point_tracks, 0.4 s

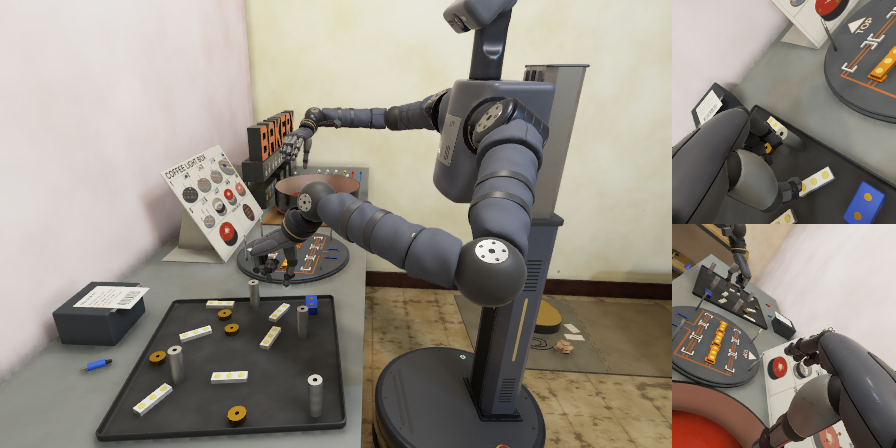R -128 -213 1326, -15 99 -5, -30 -9 -95, 96, tips 15 -12 123, 21 106 124, 4 106 125, -13 107 122, -28 104 102. L -125 116 821, -2 92 39, 91 18 -38, 15, tips 15 -26 124, 15 -68 125, 6 -43 74, -9 -40 66, -22 -39 60. Base. Camera 504, 0 -93 -37
0: (303.2, 126.9, 1.332)
1: (304.1, 164.9, 1.381)
2: (290.8, 156.6, 1.271)
3: (0.015, -0.012, 0.123)
4: (0.021, 0.106, 0.124)
5: (0.004, 0.106, 0.125)
6: (-0.013, 0.107, 0.122)
7: (-0.028, 0.104, 0.102)
10: (273.8, 225.4, 0.775)
11: (283.1, 279.3, 0.814)
12: (269.0, 275.5, 0.828)
13: (0.015, -0.026, 0.124)
14: (0.015, -0.068, 0.125)
15: (0.006, -0.043, 0.074)
16: (-0.009, -0.040, 0.066)
17: (-0.022, -0.039, 0.060)
base: (0.000, 0.000, 0.000)

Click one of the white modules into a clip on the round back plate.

0: (303.1, 127.0, 1.333)
1: (304.0, 165.0, 1.382)
2: (290.7, 156.8, 1.272)
10: (274.2, 237.9, 0.782)
11: (283.6, 290.8, 0.821)
12: (269.6, 286.9, 0.835)
14: (0.015, -0.069, 0.125)
15: (0.006, -0.043, 0.073)
17: (-0.021, -0.039, 0.060)
